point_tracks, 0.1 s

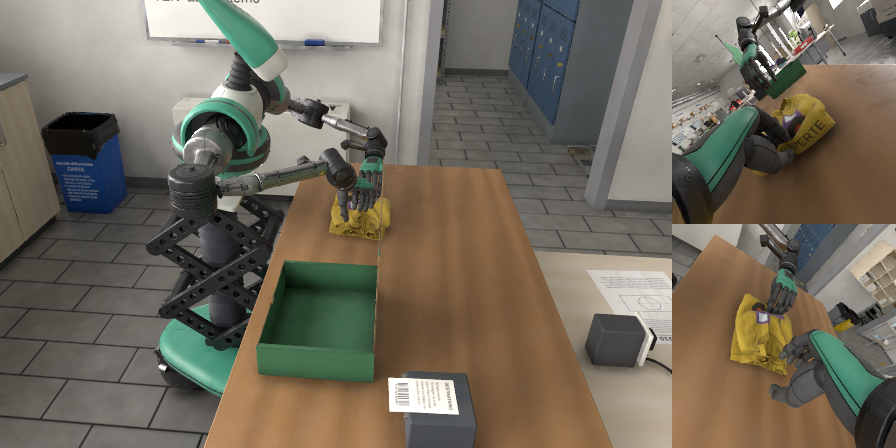R 41 -33 1468, 3 82 57, 49 -51 71, 43, tips 15 18 124, 21 76 126, 4 76 125, -13 77 121, -28 79 110. L 88 -80 1707, -8 100 5, 16 -4 99, 9, tips 15 -36 124, 21 -59 125, 4 -59 125, -12 -59 121, -28 -62 110. Base. Camera 1597, 1 -87 -49
0: (349.7, 171.0, 1.400)
1: (344.7, 216.4, 1.445)
2: (355.9, 204.8, 1.490)
3: (0.015, 0.018, 0.124)
4: (0.021, 0.076, 0.126)
5: (0.004, 0.076, 0.125)
6: (-0.013, 0.077, 0.121)
7: (-0.028, 0.079, 0.110)
10: (366.5, 158.4, 1.701)
11: (364.0, 197.2, 1.721)
12: (363.0, 197.1, 1.693)
13: (0.015, -0.036, 0.124)
14: (0.021, -0.059, 0.125)
15: (0.004, -0.059, 0.125)
16: (-0.012, -0.059, 0.121)
17: (-0.028, -0.062, 0.110)
base: (0.000, 0.000, 0.000)

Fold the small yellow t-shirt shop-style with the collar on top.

0: (351.7, 170.6, 1.401)
1: (346.2, 215.8, 1.447)
2: (358.5, 204.5, 1.490)
10: (366.7, 157.4, 1.700)
11: (364.4, 196.3, 1.726)
12: (363.1, 196.2, 1.688)
13: (0.015, -0.028, 0.125)
14: (0.021, -0.064, 0.125)
15: (0.004, -0.064, 0.125)
16: (-0.012, -0.063, 0.121)
17: (-0.028, -0.067, 0.110)
